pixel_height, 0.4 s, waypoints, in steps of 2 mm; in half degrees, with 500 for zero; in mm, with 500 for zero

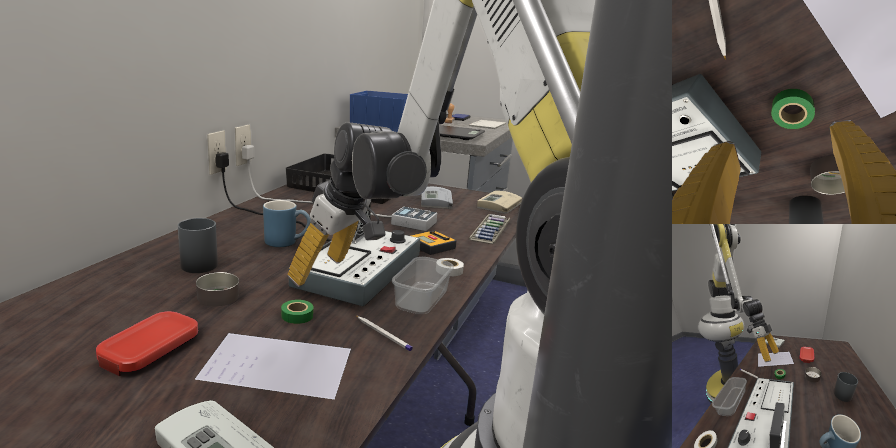R -25 410 924, -27 89 36, -65 11 -75, 79. Camera 1260, 1 33 94, 100 -2 0

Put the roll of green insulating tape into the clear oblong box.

R295306379488505505499
